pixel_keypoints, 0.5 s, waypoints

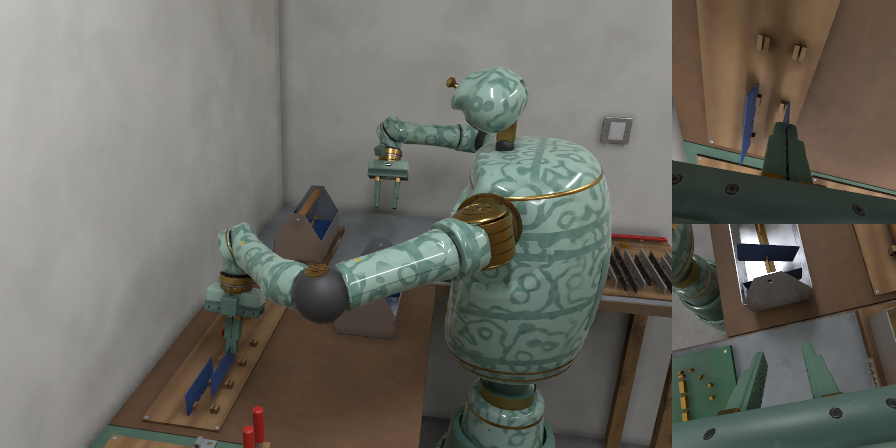R 139 -57 1770, -9 99 -11, -98 -7 18, 38. L -210 246 1274, -10 98 18, 98 13 -15, 0. Base. Camera 786, 1 -93 -37

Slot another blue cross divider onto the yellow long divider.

R552406500 L432517588439596590432598584 B500500500
